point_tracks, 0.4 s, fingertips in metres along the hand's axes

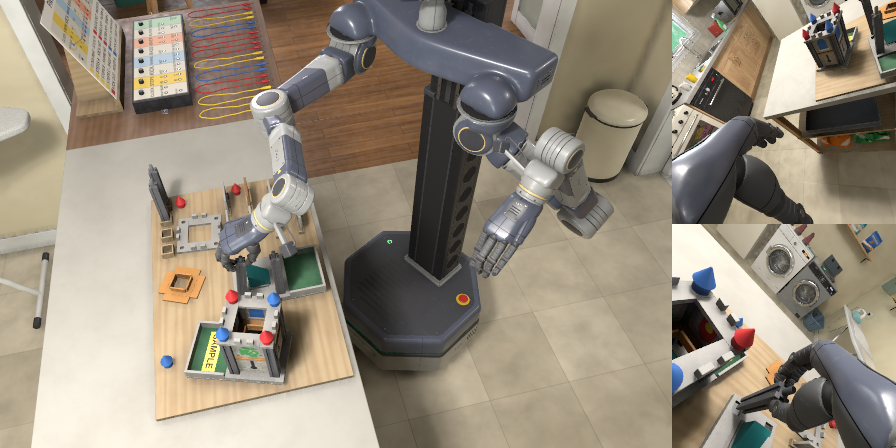R -212 86 1279, -10 55 83, -96 15 -22, 17, tips 15 31 124, 23 63 125, 7 62 125, -10 42 56, -22 42 51. L 321 50 1172, 4 64 77, 74 -53 41, 96, tips 15 12 123, 21 -106 124, 4 -106 125, -13 -107 122, -28 -104 102. Base. Camera 1219, -3 -64 -77
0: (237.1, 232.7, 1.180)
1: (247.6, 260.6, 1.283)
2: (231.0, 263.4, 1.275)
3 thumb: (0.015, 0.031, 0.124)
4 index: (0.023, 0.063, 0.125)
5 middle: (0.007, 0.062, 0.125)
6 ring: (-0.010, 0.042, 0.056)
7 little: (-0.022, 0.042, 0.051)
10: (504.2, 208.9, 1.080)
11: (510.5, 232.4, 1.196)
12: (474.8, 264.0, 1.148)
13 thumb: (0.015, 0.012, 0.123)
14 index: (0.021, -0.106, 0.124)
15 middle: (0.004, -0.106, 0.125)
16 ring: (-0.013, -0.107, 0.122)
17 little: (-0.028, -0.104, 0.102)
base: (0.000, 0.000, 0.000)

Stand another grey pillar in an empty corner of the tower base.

0: (238.0, 236.9, 1.192)
1: (245.1, 264.7, 1.293)
2: (235.2, 266.5, 1.288)
3 thumb: (0.016, 0.043, 0.120)
4 index: (0.023, 0.058, 0.124)
5 middle: (0.006, 0.055, 0.122)
6 ring: (-0.011, 0.042, 0.056)
7 little: (-0.021, 0.042, 0.051)
10: (504.2, 208.8, 1.080)
11: (510.5, 232.4, 1.196)
12: (474.8, 263.9, 1.148)
